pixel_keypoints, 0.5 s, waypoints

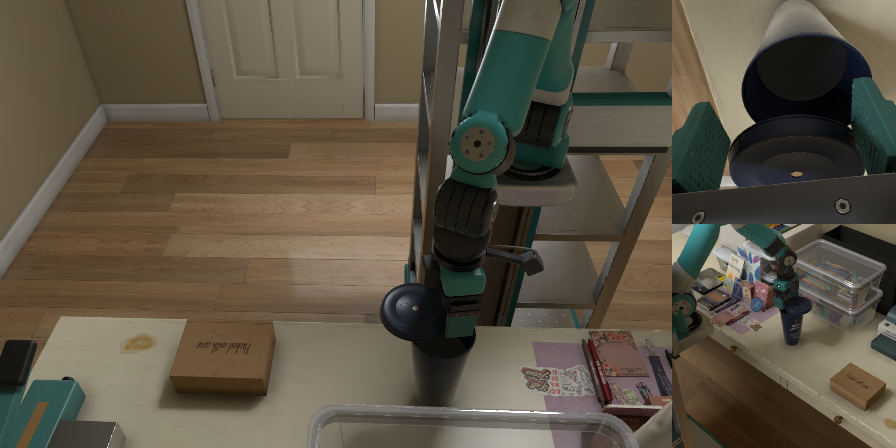R 171 119 847, 4 75 66, 8 65 -75, 82. Camera 871, -4 -75 -66

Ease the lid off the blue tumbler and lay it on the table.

R584502536557564522602617546
